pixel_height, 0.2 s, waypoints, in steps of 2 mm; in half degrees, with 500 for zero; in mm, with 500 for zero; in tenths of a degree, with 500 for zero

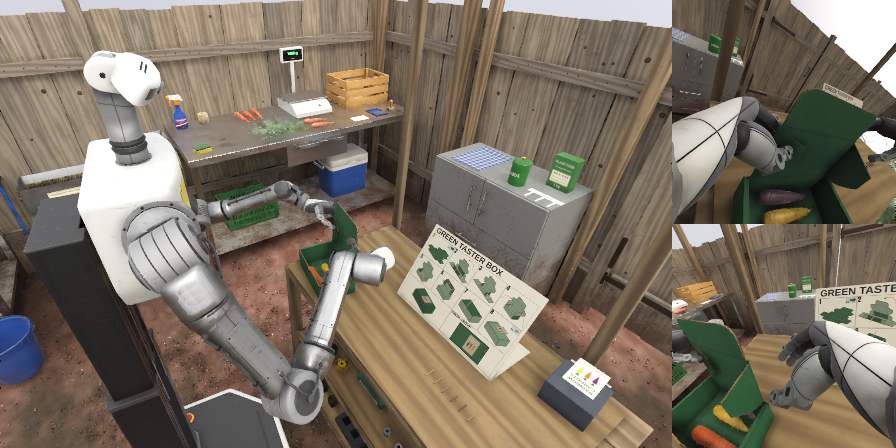R 103 765 905, -34 72 61, 84 -5 54, 48, tips 13 19 134, 25 83 135, 6 83 135, -12 83 132. L -3 788 1110, 39 46 -80, -90 1 -43, 1, tips 19 -48 130, 24 -65 134, 5 -65 133, -11 -64 132. Base. Camera 1822, 0 57 82, 100 0 0

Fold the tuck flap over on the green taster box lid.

R370255535486501486499t500500500i500500501m500499500r500500500 L333229514500500501499t499477489i499518492m500508496r500504499 B500500500
